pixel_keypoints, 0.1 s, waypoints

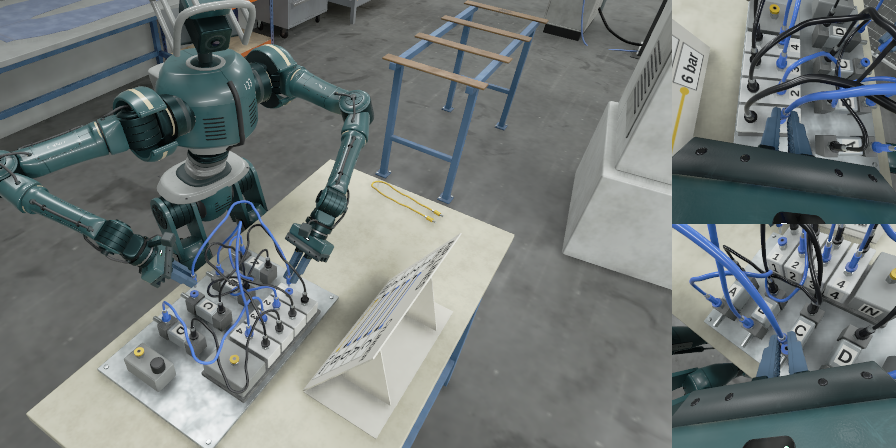R -351 133 1200, 60 50 62, 20 65 -73, 11. L -110 129 1230, -47 87 13, -75 -48 46, 11. Base. Camera 1038, 6 -75 -66

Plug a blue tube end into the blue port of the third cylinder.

R312550506354580502354589509 L478517502452576500458581504 B500500500
